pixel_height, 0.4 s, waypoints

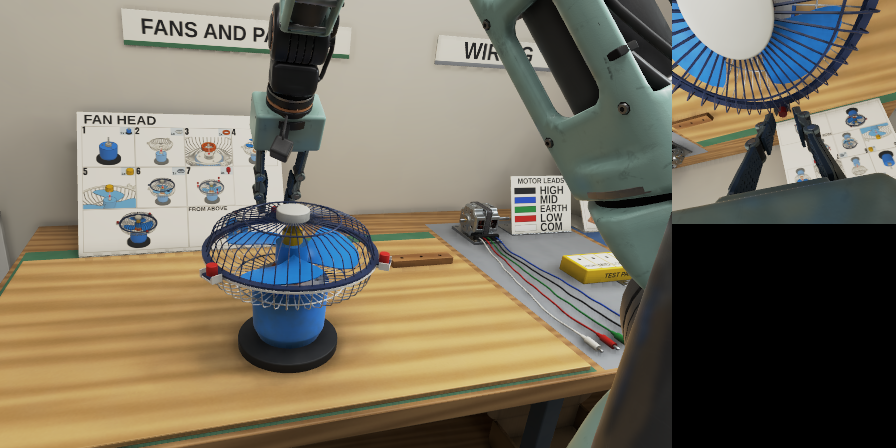R -80 252 748, -13 90 42, -96 0 -29, 32. Base. Camera 447, 3 36 93, 100 -7 0

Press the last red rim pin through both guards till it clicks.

R274176229502498501540 B500500500
